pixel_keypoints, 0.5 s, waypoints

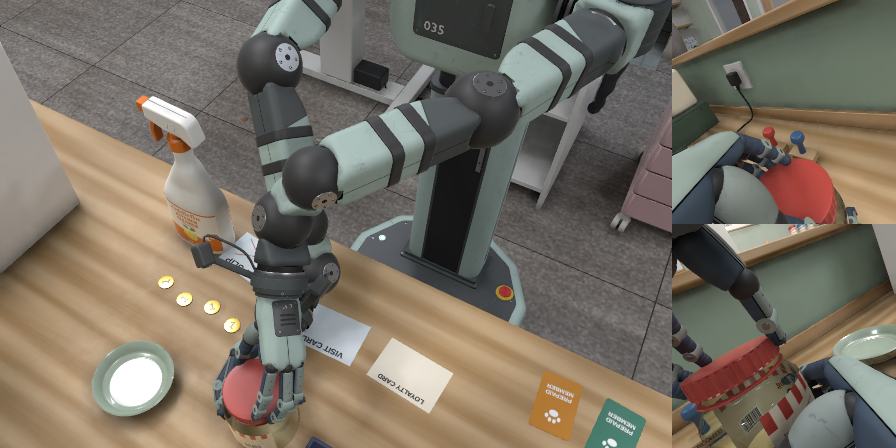R -99 229 785, 14 89 -43, -99 10 -11, 81, tips 15 -13 102, 18 85 106, 3 81 107, -10 81 104. L -100 190 729, -40 75 52, -43 -66 62, 64, tips 14 -4 105, 19 -77 107, 2 -84 105, -12 -80 102. Camera 803, -1 -63 -78

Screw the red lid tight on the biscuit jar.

R415633501458759500388773502t496533503i499476503m501486500r500492501 L463677474427697503413776511t500456489i498521499m502521498r502509500
